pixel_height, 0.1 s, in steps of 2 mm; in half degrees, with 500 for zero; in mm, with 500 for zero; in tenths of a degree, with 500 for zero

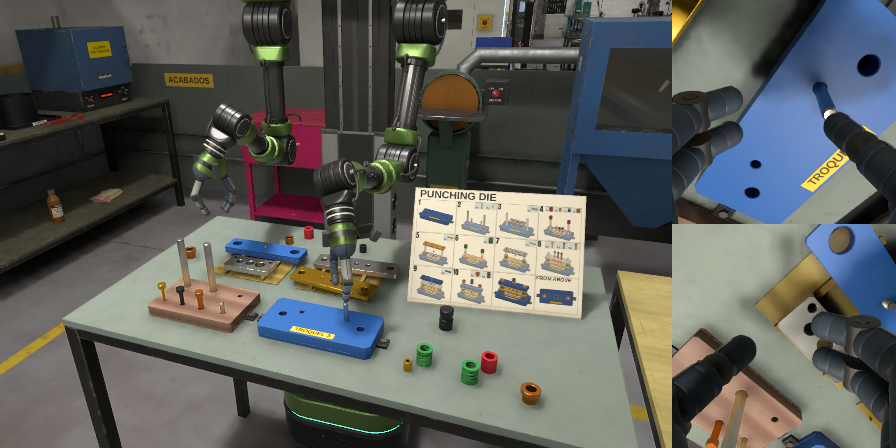R -332 487 1237, 0 100 0, 85 0 53, 33, tips 0 -26 146, 12 24 146, -12 24 146. L 2 561 945, 0 100 0, 16 0 -99, 48, tips 0 33 146, 12 -32 147, -12 -32 146. Base. Camera 1540, -1 40 92, 100 2 0

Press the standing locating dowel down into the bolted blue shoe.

R215207526500500500501t500500500i500500500m500500500 L342285489500500499501t500500500i500499500m500501500 B500500500
